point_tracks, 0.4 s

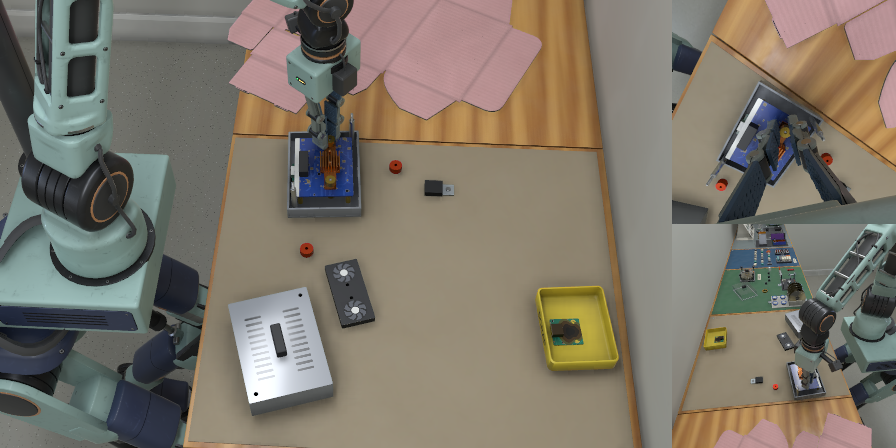R -15 -144 1450, 1 56 83, 68 -61 41, 15. Base. Camera 1176, -1 -57 -82
0: (323.5, 77.1, 1.351)
1: (317.5, 136.8, 1.443)
2: (332.7, 124.2, 1.457)
base: (0.000, 0.000, 0.000)

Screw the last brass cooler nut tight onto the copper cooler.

0: (327.6, 76.0, 1.352)
1: (322.5, 129.3, 1.451)
2: (335.3, 129.6, 1.451)
